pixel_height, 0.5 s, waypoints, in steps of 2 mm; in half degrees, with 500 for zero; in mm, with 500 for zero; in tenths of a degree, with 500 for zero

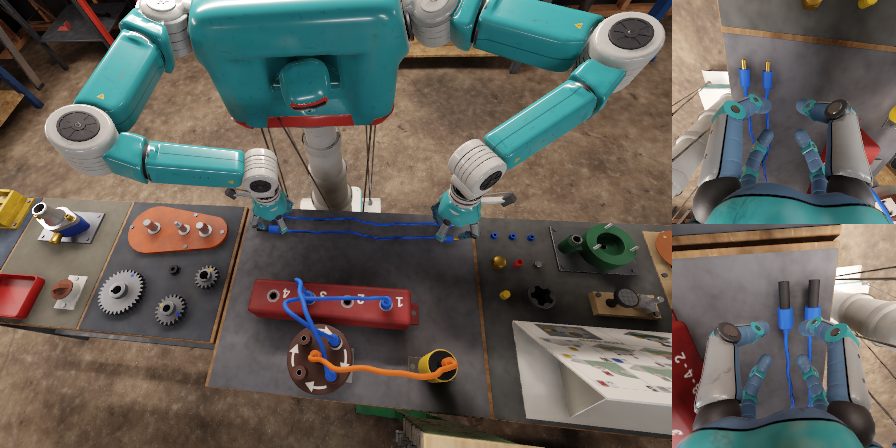R -218 711 386, -13 99 3, 80 9 59, 47, tips 0 -30 123, 30 0 123, 0 30 123, -30 0 123. L 205 661 321, 3 100 -4, 70 -5 -71, 41, tips 0 27 123, 27 0 123, 0 -27 123, -27 0 123. Base. Camera 1628, -7 89 46, 100 8 0

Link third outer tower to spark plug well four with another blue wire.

R274219457500499500499t500500500i500500500m500500500r500500500 L445226458504509483499t500499500i499500500m500501500r501500500 B500500500
